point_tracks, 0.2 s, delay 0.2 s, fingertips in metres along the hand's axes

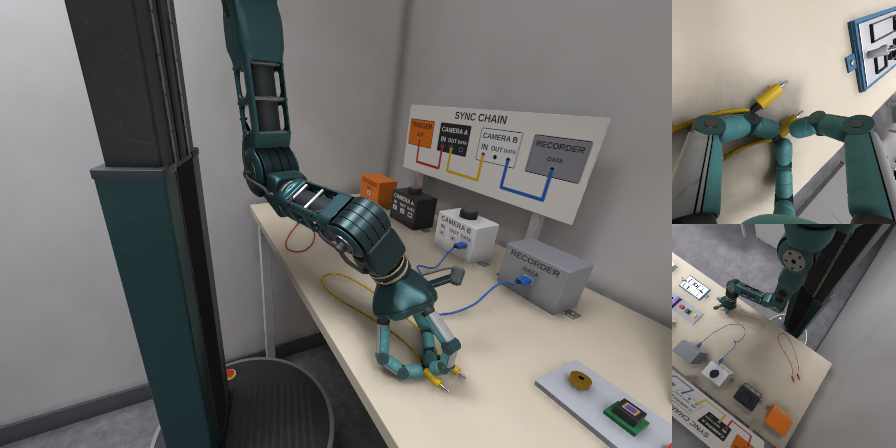R 137 219 450, 31 94 -13, -46 3 -89, 14, tips 0 -15 136, 13 8 136, -14 8 136. Base. Camera 377, 4 -92 -38
0: (401.0, 293.2, 0.465)
1: (430.8, 367.6, 0.465)
2: (426.5, 378.3, 0.435)
3 thumb: (0.000, -0.015, 0.136)
4 index: (0.013, 0.008, 0.136)
5 middle: (-0.014, 0.008, 0.136)
base: (0.000, 0.000, 0.000)

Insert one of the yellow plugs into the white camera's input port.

0: (400.7, 294.4, 0.466)
1: (429.9, 370.2, 0.461)
2: (426.9, 377.5, 0.441)
3 thumb: (0.000, -0.011, 0.136)
4 index: (0.007, 0.005, 0.136)
5 middle: (-0.008, 0.005, 0.136)
